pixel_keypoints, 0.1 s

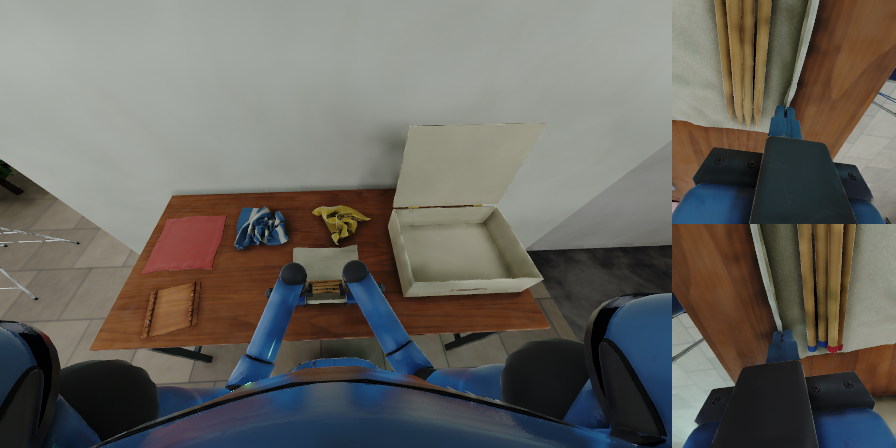R 57 277 832, 0 60 80, -5 -80 60, 2. L -124 282 826, 0 60 80, 5 80 -60, 2. Base. Camera 858, 0 -60 -80

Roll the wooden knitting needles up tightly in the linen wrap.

R516594503514619498514605506 L461598503466622498466608506 B500500500
